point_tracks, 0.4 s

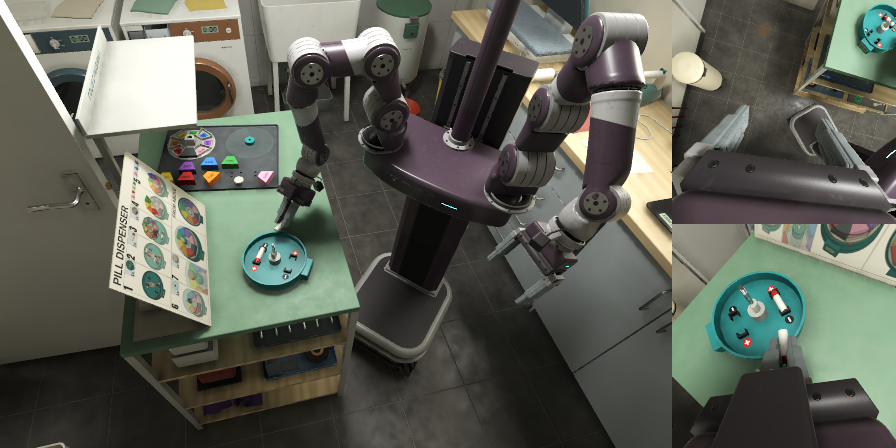R -157 -8 1191, -45 88 19, -81 -48 33, 13. L 353 108 825, -45 64 62, -31 -76 57, 94. Base. Camera 1009, 4 -62 -79
0: (299.0, 183.7, 1.168)
1: (285.7, 223.0, 1.185)
2: (277.2, 217.6, 1.196)
10: (554.9, 239.7, 0.751)
11: (493.7, 253.6, 0.858)
12: (524.6, 300.5, 0.793)
base: (0.000, 0.000, 0.000)

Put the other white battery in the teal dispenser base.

0: (300.0, 203.9, 1.130)
1: (292.5, 245.8, 1.144)
2: (285.9, 243.7, 1.147)
10: (555.1, 239.8, 0.751)
11: (493.7, 253.6, 0.858)
12: (524.6, 300.7, 0.793)
